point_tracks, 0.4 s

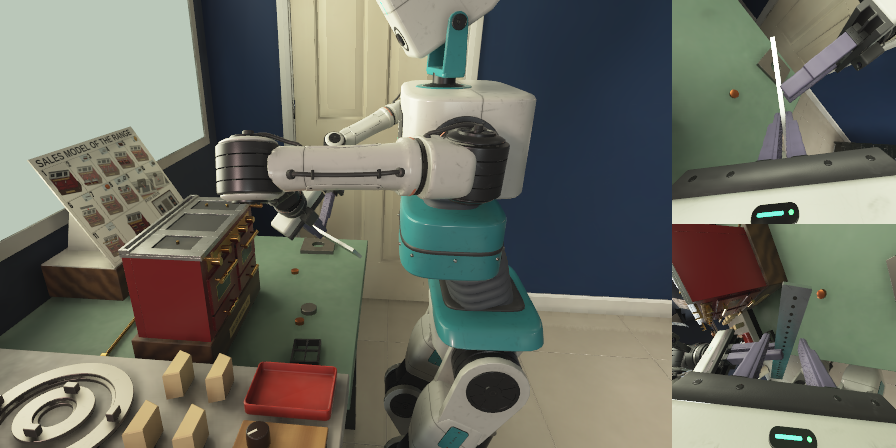R -56 -8 1165, -20 86 -47, 55 49 67, 52. L -42 18 1121, 31 36 88, 58 -81 13, 7. Base. Camera 592, -1 -92 -38
0: (323.2, 182.9, 1.222)
1: (305.5, 213.1, 1.141)
2: (321.5, 226.8, 1.190)
10: (300.6, 212.2, 1.016)
11: (321.4, 225.9, 1.123)
12: (315.2, 234.4, 1.120)
base: (0.000, 0.000, 0.000)

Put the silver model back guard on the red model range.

0: (324.8, 177.5, 1.232)
1: (307.3, 207.0, 1.151)
2: (323.1, 220.8, 1.199)
10: (300.7, 211.8, 1.015)
11: (320.6, 226.5, 1.123)
12: (316.0, 232.9, 1.120)
